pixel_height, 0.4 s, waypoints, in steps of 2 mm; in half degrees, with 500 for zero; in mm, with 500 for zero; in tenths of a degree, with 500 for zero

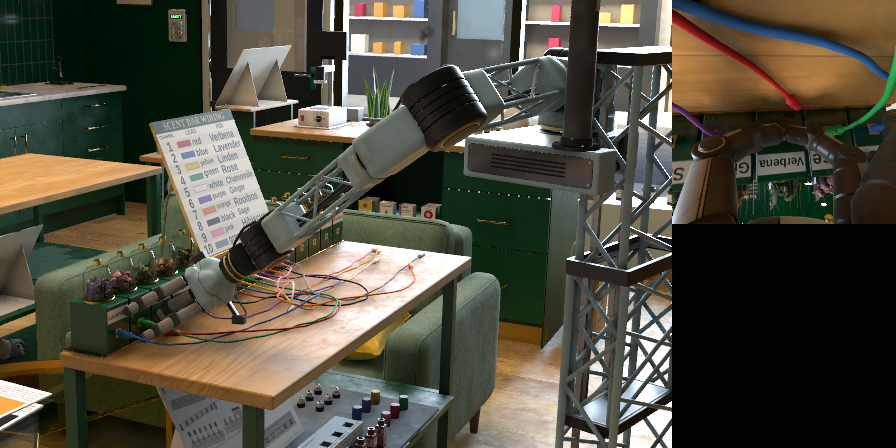R -334 653 2014, -75 61 24, -38 -11 -92, 0, tips 0 -13 158, 30 124 157, 0 11 161, -30 125 156. Base. Camera 1569, 0 22 98, 100 -2 0

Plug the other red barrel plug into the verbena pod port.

R166315458500500500519t500491500i500500500m500510500r500499501 B500500500
